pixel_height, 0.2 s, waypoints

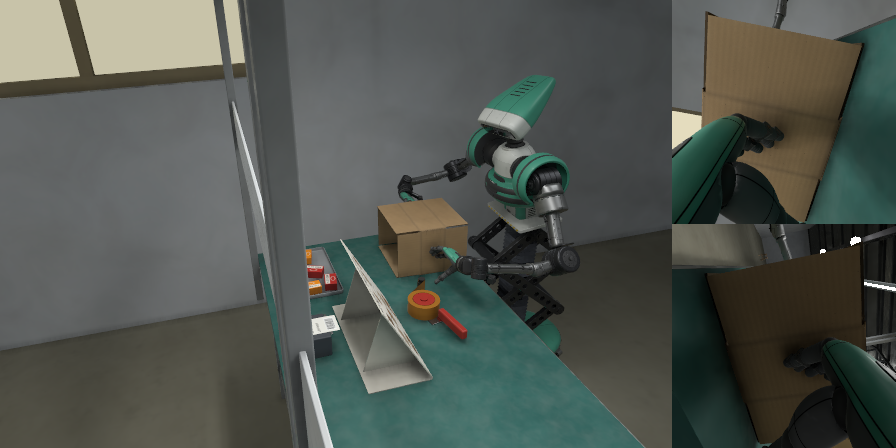R 257 952 1897, -45 65 -61, 49 -39 -78, 96, tips 15 -12 123, 20 102 125, 4 106 125, -12 107 121, -28 104 102. L 330 959 1513, -65 66 37, -13 38 -92, 96, tips 16 12 123, 21 -106 124, 4 -107 126, -12 -107 122, -28 -104 102. Base. Camera 1021, -2 45 89, 100 5 0

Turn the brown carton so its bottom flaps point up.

R404215097503499484500t500500500i501504499m500501500r500500500l500500500 L437259091503500485500t500500500i500500500m500500500r500500499l500499500 B500500500
